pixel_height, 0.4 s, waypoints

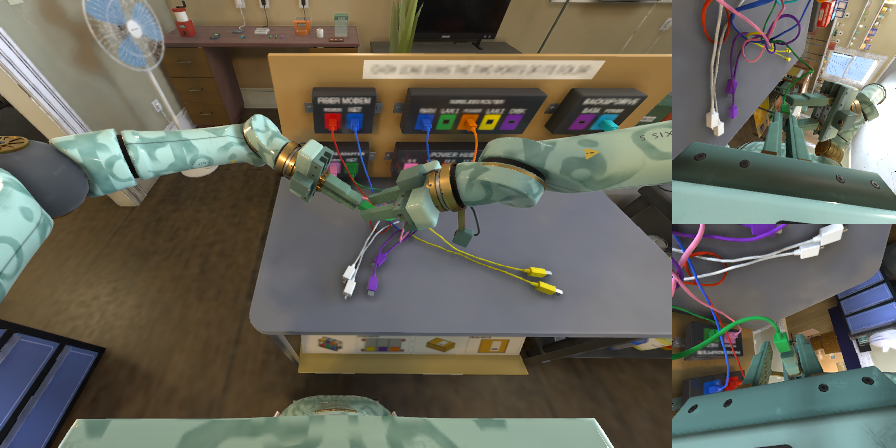R 67 317 295, -70 64 33, -43 0 -90, 34. L 32 316 311, 85 34 -41, 31 -94 -15, 7. Base. Head 0 51. Camera 477, 0 78 63, 100 0 0

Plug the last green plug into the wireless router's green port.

R371205158500500500472 L352199161500500500493 B500500500 E500500
